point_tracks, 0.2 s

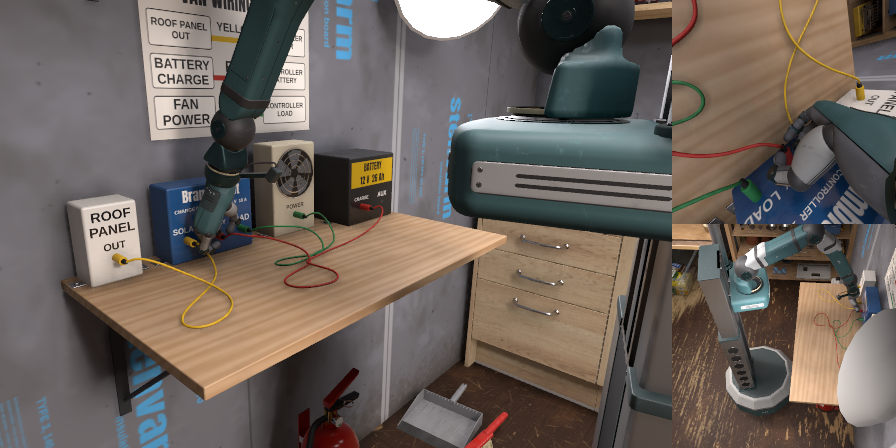R -222 31 934, 3 52 85, -56 72 -42, 11, tips 17 29 106, 17 67 108, 6 43 74. Base. Camera 322, 1 -96 -27
0: (207.5, 205.3, 0.831)
1: (228.3, 232.9, 0.940)
2: (218.0, 244.4, 0.927)
3: (0.017, 0.029, 0.106)
4: (0.017, 0.067, 0.108)
5: (0.006, 0.043, 0.074)
base: (0.000, 0.000, 0.000)

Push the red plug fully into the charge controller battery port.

0: (207.5, 205.6, 0.831)
1: (228.2, 233.6, 0.939)
2: (218.5, 244.4, 0.927)
3: (0.017, 0.031, 0.106)
4: (0.017, 0.063, 0.108)
